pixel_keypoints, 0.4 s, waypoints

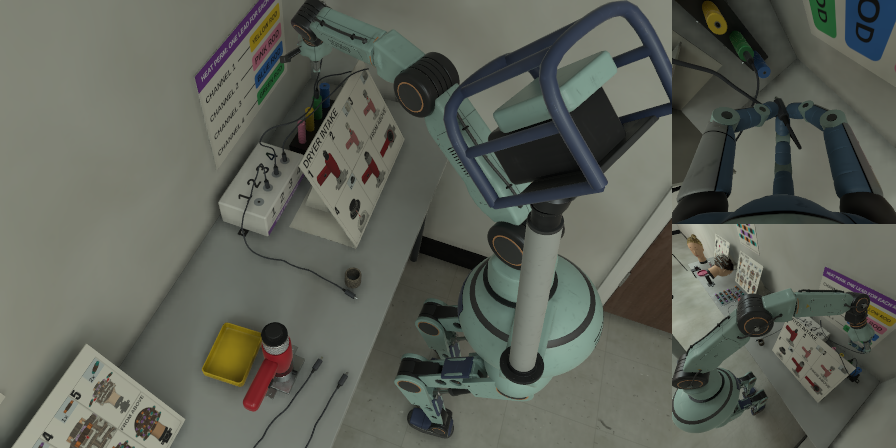R -53 -460 1597, 1 4 100, -5 -100 4, 7, tips 0 -16 145, 10 6 145, -7 2 145. Base. Camera 1276, 0 -59 -81

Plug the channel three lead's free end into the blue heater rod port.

R489242561488273556488255556t500518490i475486480m525487480 B500500500
